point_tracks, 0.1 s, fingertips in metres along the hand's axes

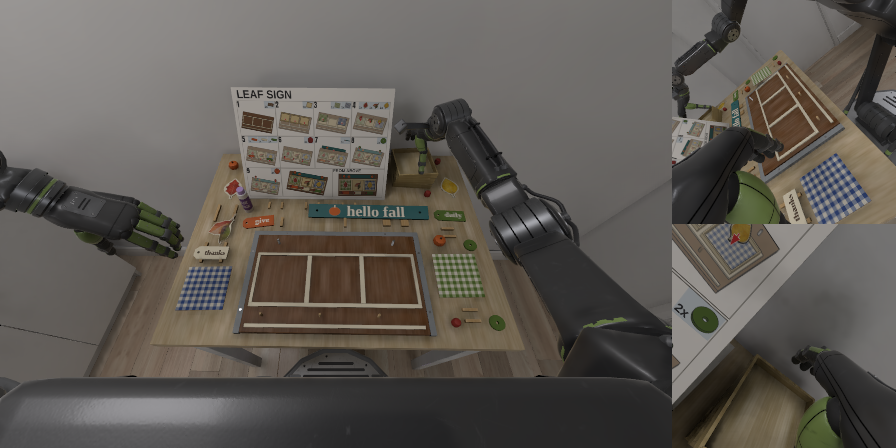R 240 -210 776, 6 56 83, -6 -83 56, 96, tips 15 -29 113, 21 122 114, 4 123 115, -13 123 111, -29 119 91. L -361 49 470, 0 56 83, -100 -1 1, 96, tips 15 12 123, 21 -106 124, 4 -106 125, -13 -107 122, -28 -104 102. Base. Head 0 56. Camera 1408, 0 -56 -83
0: (422.5, 119.3, 0.677)
1: (418.2, 167.8, 0.744)
2: (409.3, 142.1, 0.809)
3 thumb: (0.015, -0.029, 0.113)
4 index: (0.021, 0.122, 0.114)
5 middle: (0.004, 0.123, 0.115)
6 ring: (-0.013, 0.123, 0.111)
7 little: (-0.029, 0.119, 0.091)
10: (87.7, 210.8, 0.370)
11: (109.0, 249.2, 0.470)
12: (171.3, 249.9, 0.469)
13 thumb: (0.015, 0.012, 0.123)
14 index: (0.021, -0.106, 0.124)
15 middle: (0.004, -0.106, 0.125)
16 ring: (-0.013, -0.107, 0.122)
17 little: (-0.028, -0.104, 0.102)
base: (0.000, 0.000, 0.000)
head: (0.000, 0.976)

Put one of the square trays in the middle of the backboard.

0: (422.0, 123.5, 0.686)
1: (417.8, 171.0, 0.754)
2: (409.1, 145.2, 0.818)
3 thumb: (0.015, -0.030, 0.113)
7 little: (-0.029, 0.120, 0.090)
10: (87.9, 210.7, 0.371)
11: (109.1, 249.2, 0.470)
12: (171.4, 249.8, 0.470)
head: (0.002, 0.977)
